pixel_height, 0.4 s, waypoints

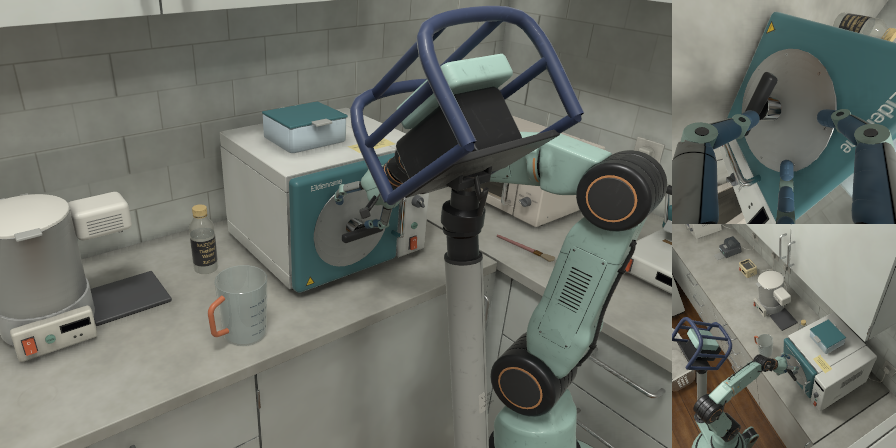R 61 569 1145, -39 73 56, -42 -68 60, 77, tips 0 -40 147, 40 27 146, -42 29 146. Camera 794, 0 47 88, 100 -1 0

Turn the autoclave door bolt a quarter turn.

R364225176505500503488t500500500i495493500m507492500
